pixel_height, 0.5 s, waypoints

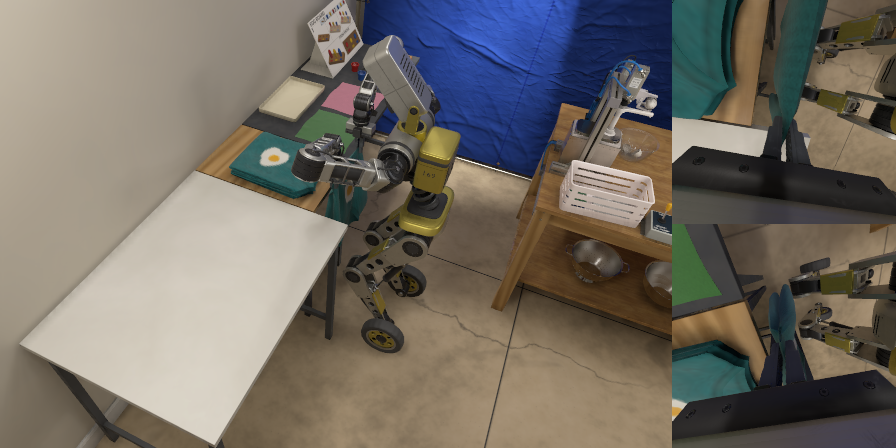R 145 1272 1619, 0 99 -11, 91 -5 -42, 6. L 44 1271 1400, 9 99 7, 91 -5 -42, 7. Base. Camera 1385, 3 73 68, 100 -4 0

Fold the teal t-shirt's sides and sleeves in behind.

R358149112500500500500 L333184112500500500499
